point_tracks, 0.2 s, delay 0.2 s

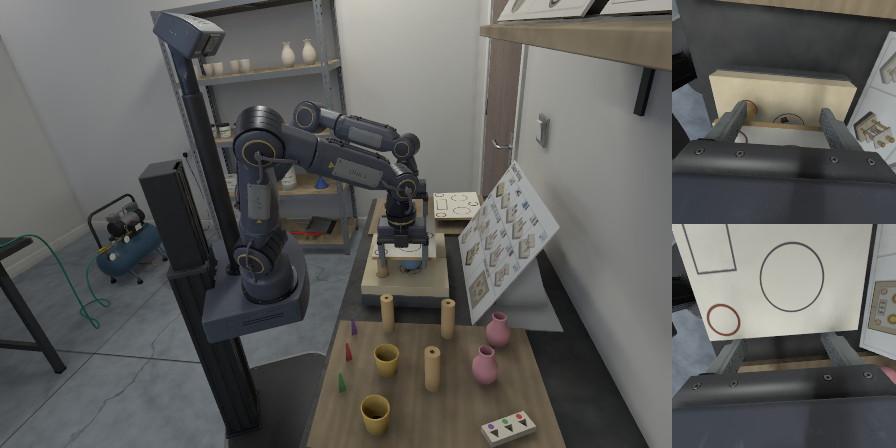R 169 96 929, 14 84 52, 97 -1 -24, 90. L 220 -14 1136, 10 92 37, 97 0 -24, 90. Base. Camera 644, -12 -89 -45
0: (400.7, 220.9, 0.866)
1: (380.7, 261.0, 0.942)
2: (425.4, 261.8, 0.916)
10: (405.7, 180.7, 1.091)
11: (425.3, 218.4, 1.123)
12: (388.6, 218.7, 1.149)
base: (0.000, 0.000, 0.000)

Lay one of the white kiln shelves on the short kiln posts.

0: (400.1, 223.2, 0.859)
1: (380.0, 262.9, 0.937)
2: (424.9, 263.8, 0.910)
10: (405.6, 179.9, 1.097)
11: (425.3, 217.5, 1.127)
12: (388.9, 218.1, 1.153)
